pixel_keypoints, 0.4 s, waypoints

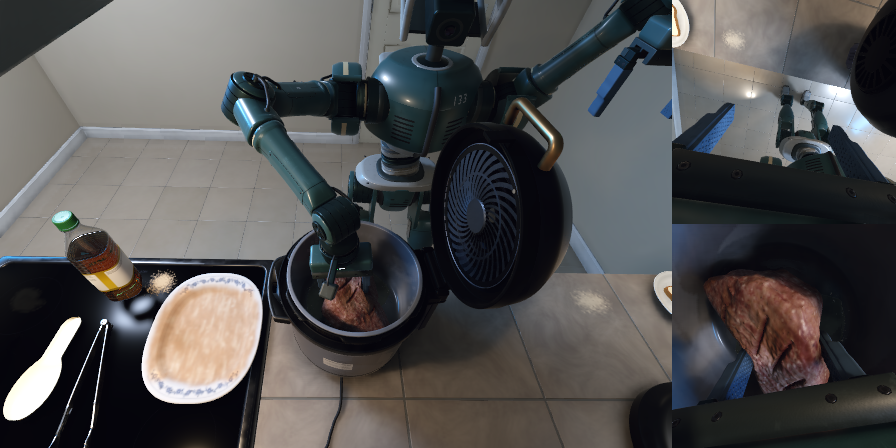R 18 130 664, 9 65 75, -100 6 6, 73. L 471 -183 506, -3 65 76, -100 -2 -2, 110. Camera 1684, 3 -65 -76

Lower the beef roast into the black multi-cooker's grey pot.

R502551531527598526488601525 L859197501
